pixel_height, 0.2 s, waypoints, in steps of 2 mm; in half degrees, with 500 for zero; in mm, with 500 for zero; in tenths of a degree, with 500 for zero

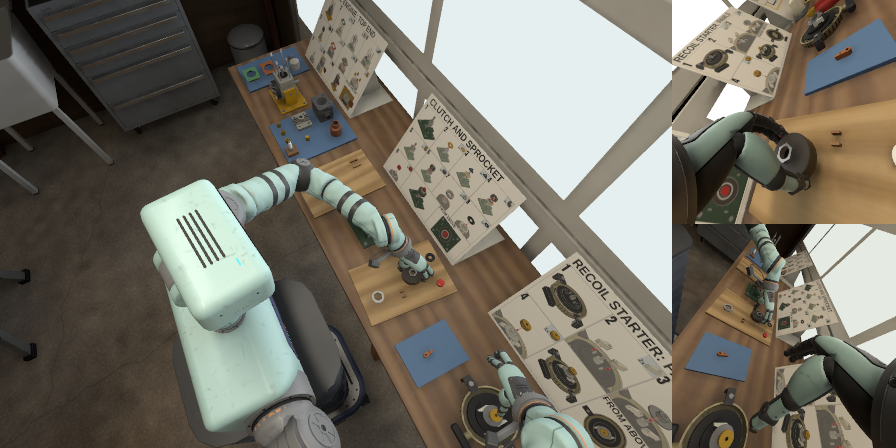R 267 818 72, 0 100 0, 3 0 100, 81, tips 13 -10 103, 18 89 104, 3 90 105. L 157 1017 383, 1 100 0, -92 1 40, 54, tips 13 -5 105, 20 -72 105, 5 -71 105. Base. Camera 1950, -5 88 48, 100 6 0

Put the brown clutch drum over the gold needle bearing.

R496383566500499500500t500500500m500500500 L411262490500499500486t501480498i499511499m500510498 B501500500
